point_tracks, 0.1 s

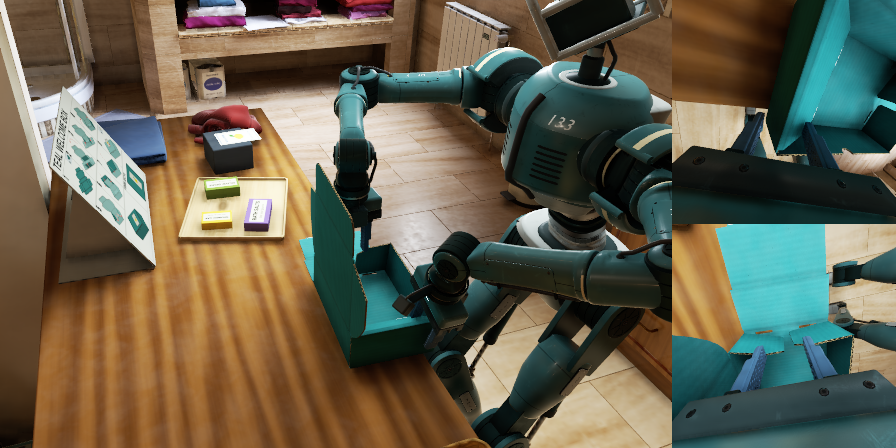R 29 48 1192, -1 83 55, 93 -20 31, 52. L 156 183 1041, -14 64 76, -32 -75 58, 54. Base. Camera 778, 3 -83 -55
0: (350.5, 195.9, 1.125)
1: (332.7, 250.5, 1.180)
2: (365.4, 243.0, 1.203)
10: (441.4, 288.5, 0.950)
11: (414.7, 308.7, 1.063)
12: (431.5, 344.1, 1.020)
base: (0.000, 0.000, 0.000)

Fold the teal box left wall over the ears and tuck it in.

0: (350.6, 200.0, 1.131)
1: (332.9, 253.9, 1.188)
2: (366.3, 245.9, 1.210)
10: (437.9, 288.7, 0.962)
11: (415.1, 316.3, 1.068)
12: (431.3, 346.8, 1.024)
